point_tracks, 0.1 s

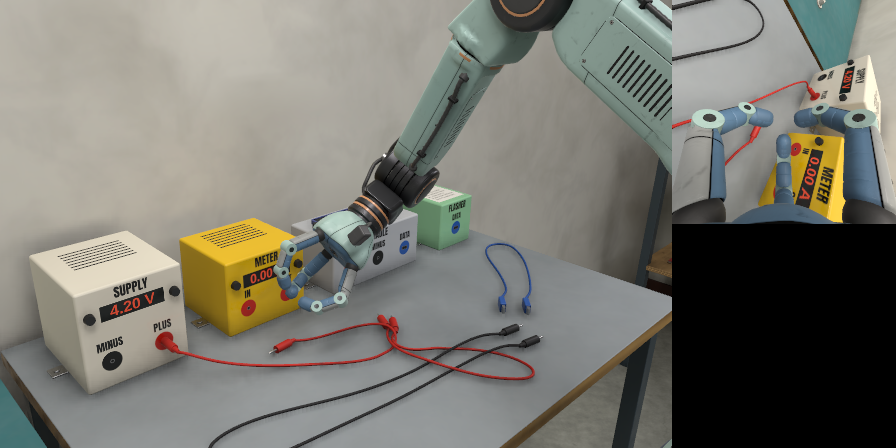R -65 103 891, -68 70 -21, -71 -57 42, 27, tips 0 -22 133, 18 10 133, -19 11 133. Base. Camera 514, 0 -93 -36
0: (346.5, 236.2, 0.916)
1: (300.2, 305.9, 0.882)
2: (277.9, 285.5, 0.901)
3: (0.000, -0.022, 0.133)
4: (0.018, 0.010, 0.133)
5: (-0.019, 0.011, 0.133)
base: (0.000, 0.000, 0.000)

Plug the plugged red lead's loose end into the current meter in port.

0: (338.3, 230.8, 0.935)
1: (311.7, 309.0, 0.908)
2: (284.1, 293.5, 0.919)
